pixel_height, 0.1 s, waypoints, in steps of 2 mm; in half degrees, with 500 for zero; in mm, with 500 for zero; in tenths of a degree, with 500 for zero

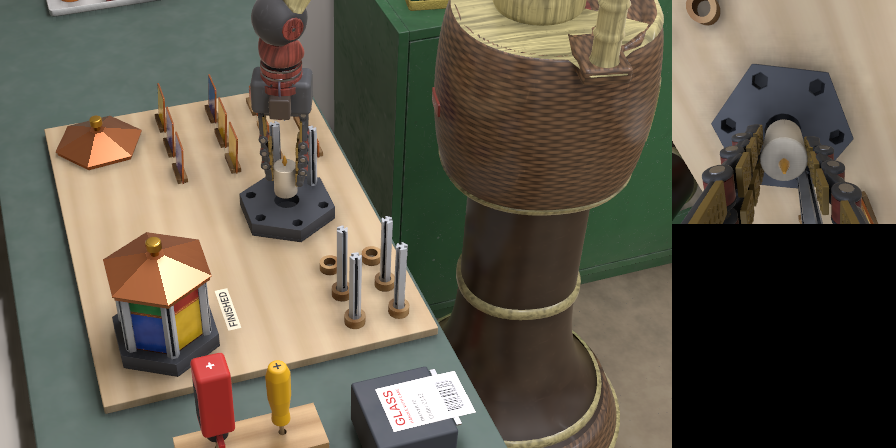R -84 1100 1442, 0 100 0, -100 0 6, 36. Base. Camera 2111, 0 65 76, 100 0 0

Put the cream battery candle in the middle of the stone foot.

R284172500500500500495
